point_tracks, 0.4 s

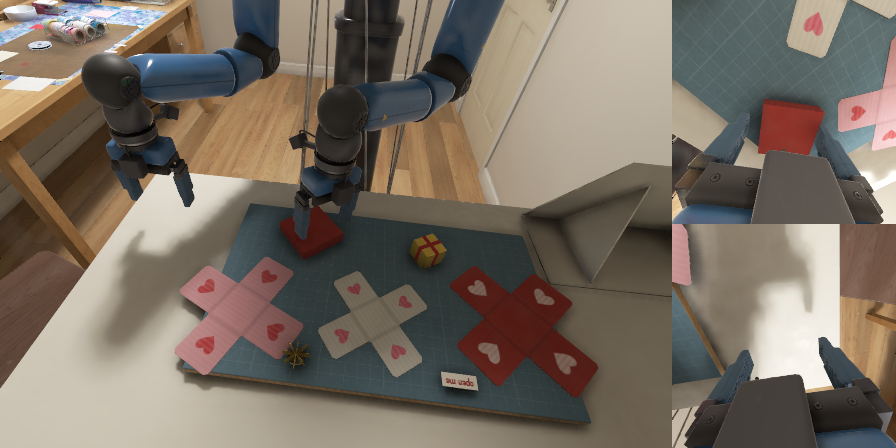R -339 -57 651, -6 68 73, -99 -12 3, 94. L -23 -5 643, -15 72 68, -80 32 -51, 94. Base. Camera 537, 6 -68 -73
0: (138.6, 141.1, 0.563)
1: (189.7, 197.4, 0.649)
2: (132.6, 190.4, 0.652)
10: (331.9, 168.9, 0.562)
11: (297.8, 230.1, 0.615)
12: (346.4, 211.6, 0.672)
base: (0.000, 0.000, 0.000)

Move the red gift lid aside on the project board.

0: (138.3, 141.2, 0.563)
1: (189.5, 197.5, 0.649)
2: (132.4, 190.5, 0.653)
10: (321.1, 164.3, 0.569)
11: (288.3, 225.1, 0.622)
12: (337.1, 207.3, 0.680)
